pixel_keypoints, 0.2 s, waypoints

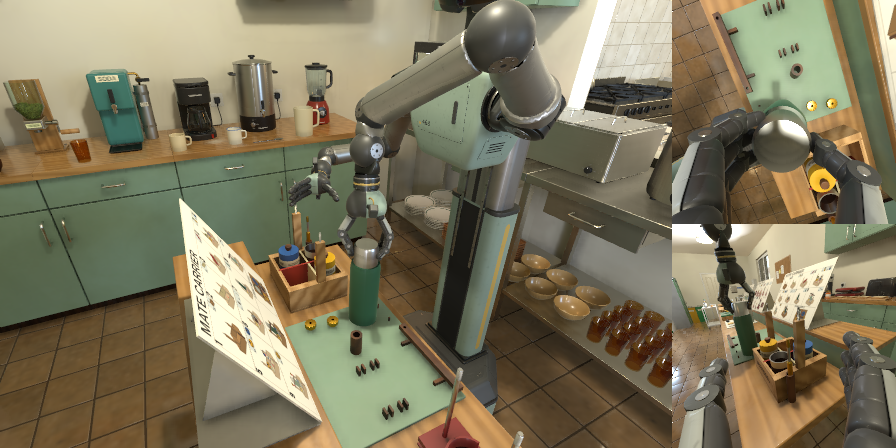R -73 -87 1187, -7 51 -86, -100 -3 7, 126, tips 0 -75 145, 23 74 147, 0 74 147, -23 74 147. L 69 61 852, 1 96 28, -100 1 -2, 52, tips 0 33 144, 23 -29 146, 0 -37 147, -23 -29 146. Base. Camera 682, 0 -88 -48

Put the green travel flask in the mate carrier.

R481437500 L529452490516527490540528490t500477494i500511498m500522496r500509498 B500500500
